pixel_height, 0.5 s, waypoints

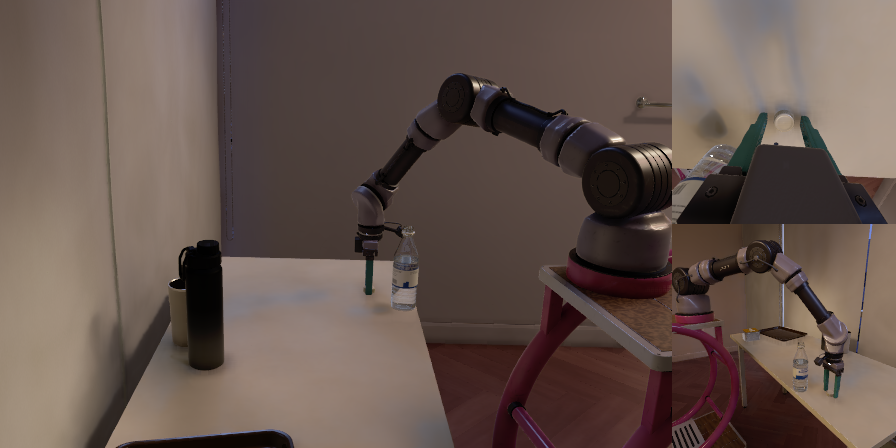R 107 707 1758, 0 100 0, 3 0 100, 48. Camera 723, 1 29 96, 100 -3 0

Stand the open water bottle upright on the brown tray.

R373220199
